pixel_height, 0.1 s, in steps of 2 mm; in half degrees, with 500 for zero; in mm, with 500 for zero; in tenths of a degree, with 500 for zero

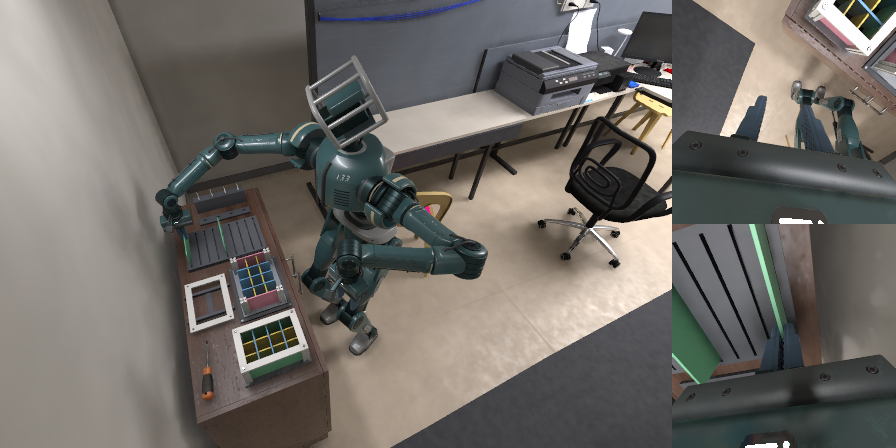R -630 1095 982, 0 100 0, -93 0 -38, 3. L 28 897 558, 0 100 0, -67 0 75, 44. Base. Camera 1975, 0 72 69, 100 1 0

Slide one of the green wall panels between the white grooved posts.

R181230458500500500497 L346299539500500500500 B500500500
